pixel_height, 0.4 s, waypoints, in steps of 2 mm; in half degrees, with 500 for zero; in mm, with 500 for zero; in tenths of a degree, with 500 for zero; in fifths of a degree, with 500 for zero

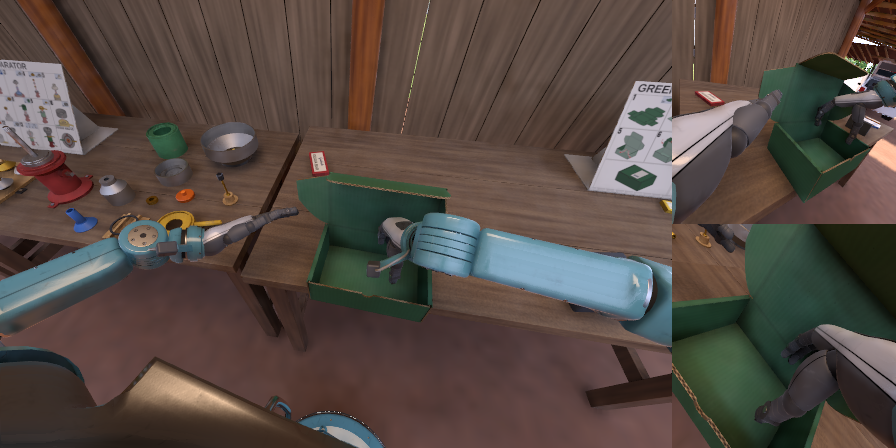R 109 457 293, -2 100 1, -7 -1 100, 78, tips 15 0 125, 21 93 125, 4 93 125. L -116 435 287, 82 48 -32, -42 11 -90, 30, tips 56 -104 74, 27 -144 97, 5 -154 102. Base. Head 20 50. Camera 1333, 0 77 64, 100 0 0

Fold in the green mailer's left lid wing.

R382273402499497497499t500500500m500500500 L269217465462460476501t500500500i500501500m500500500 B500500500
